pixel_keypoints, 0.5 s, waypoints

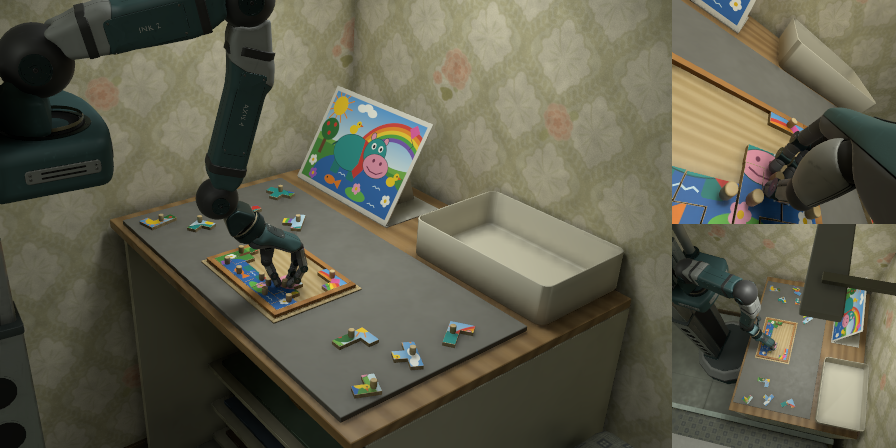R -103 109 1564, 2 87 50, 96 -15 22, 7, tips 15 35 125, 22 58 126, 4 57 125. Camera 850, 2 -89 -45

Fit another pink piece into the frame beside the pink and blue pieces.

R456501467446585467471581467t500489500i499511500m500511500
